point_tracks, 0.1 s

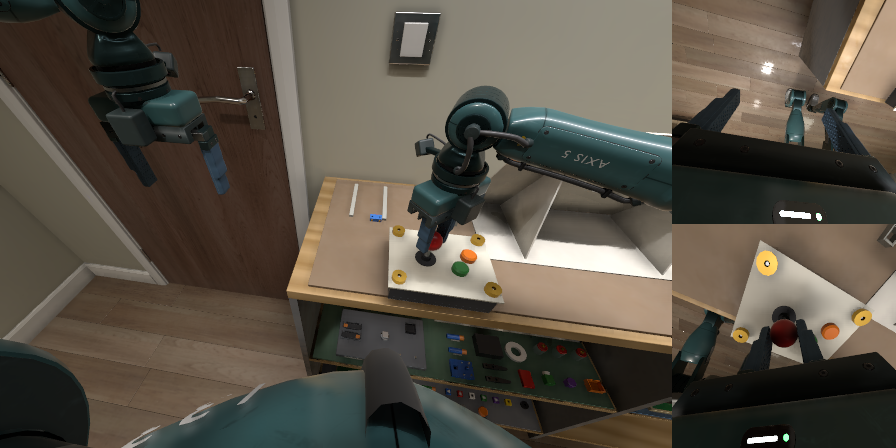R 167 27 452, 0 72 69, 86 -35 37, 33. L -226 -65 387, 0 72 69, 99 11 -12, 110. Base. Camera 439, 0 -72 -69
0: (452.9, 181.0, 0.369)
1: (420.1, 244.7, 0.442)
2: (442.2, 233.3, 0.461)
10: (141.1, 93.4, 0.304)
11: (223.8, 183.6, 0.380)
12: (143.4, 175.5, 0.395)
base: (0.000, 0.000, 0.000)

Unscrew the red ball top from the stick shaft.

0: (452.8, 181.0, 0.369)
1: (416.7, 246.3, 0.439)
2: (445.2, 231.7, 0.464)
